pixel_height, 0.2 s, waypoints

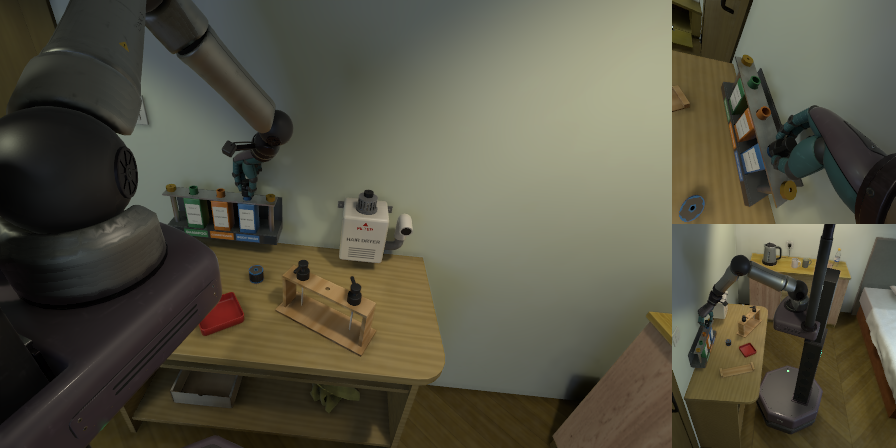R -205 461 834, -3 100 4, -68 -5 74, 22, tips 16 26 124, 24 64 125, 6 64 125, -10 43 56, -22 42 51. Base. Camera 676, 4 55 83, 100 -8 0

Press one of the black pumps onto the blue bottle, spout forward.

R246192203500504500485t501528491i499489497m500485493r500500500l500500500 B500500500
